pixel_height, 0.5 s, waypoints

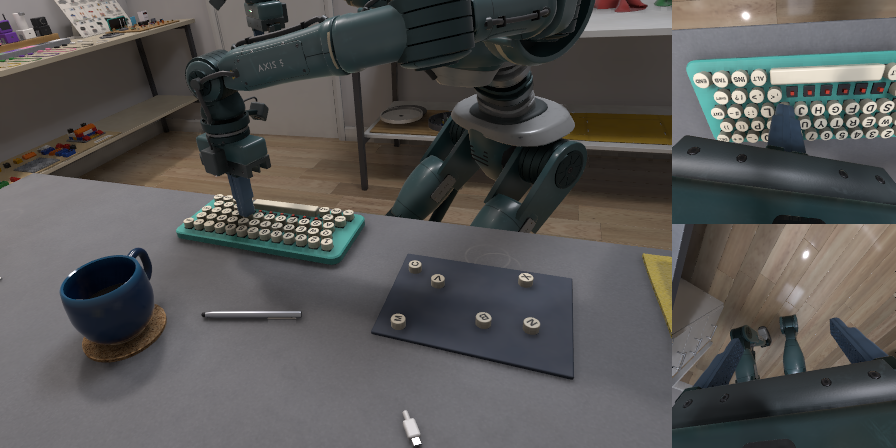R -155 198 984, 0 100 0, -41 0 91, 110. L -183 344 638, 0 100 0, 78 0 -63, 0. Base. Camera 385, -5 52 85, 99 10 0

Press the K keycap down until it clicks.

R271064186500500500500 L245204046500500499500 B500500500
